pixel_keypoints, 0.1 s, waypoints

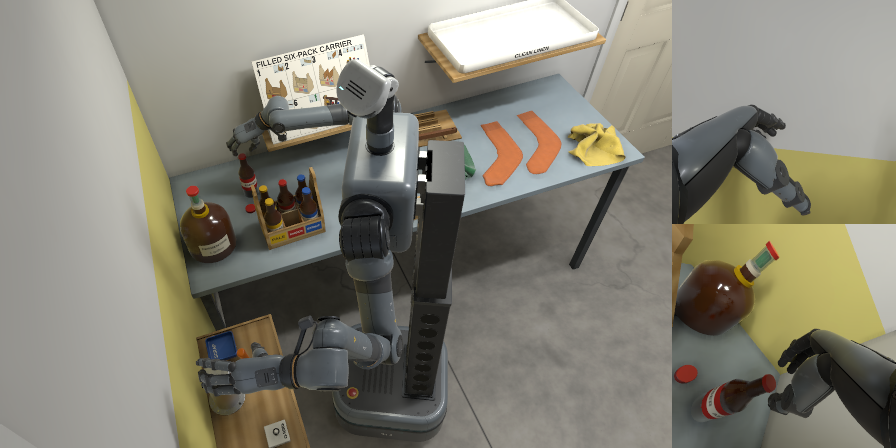R -335 -268 1974, -26 44 86, -91 19 -37, 42, tips 16 17 124, 26 76 125, 6 76 124, -13 40 67. L -214 270 1105, -60 -5 80, 79 -23 57, 96, tips 17 13 122, 29 -106 123, 6 -107 125, -18 -107 121. Base. Camera 1565, -6 -63 -77

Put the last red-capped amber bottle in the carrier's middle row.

R411359500414386499401390501t500500500i500500500m500499500r500500499 L422721500 B500500500
